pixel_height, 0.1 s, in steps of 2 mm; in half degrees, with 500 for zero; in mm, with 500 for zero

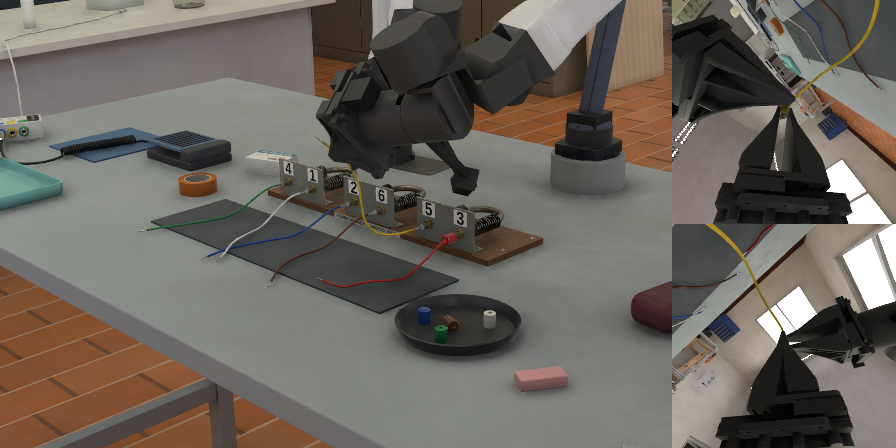R 9 352 1208, -68 19 -71, 59 -43 -68, 0. L -8 336 1196, -72 23 66, -41 63 -66, 11. Camera 1293, -1 33 94, 100 4 0

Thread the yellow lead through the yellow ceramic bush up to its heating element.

R354157473499500503500 L337145482499501506496
